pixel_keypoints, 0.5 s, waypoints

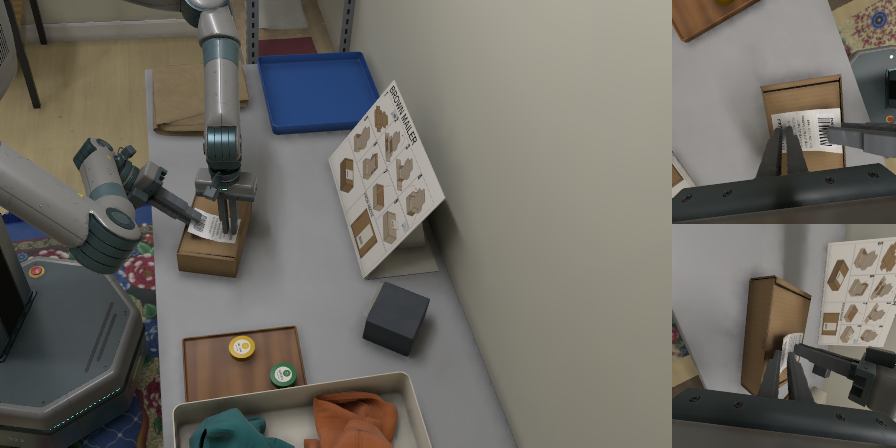R -334 -13 1618, 73 50 46, 68 -45 -58, 12. L -249 8 1629, -5 67 74, -99 -10 2, 9. Base. Camera 2092, 9 -67 -74

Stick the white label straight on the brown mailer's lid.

R293447478334493483341485483 L383445496379498496394500496 B500500500
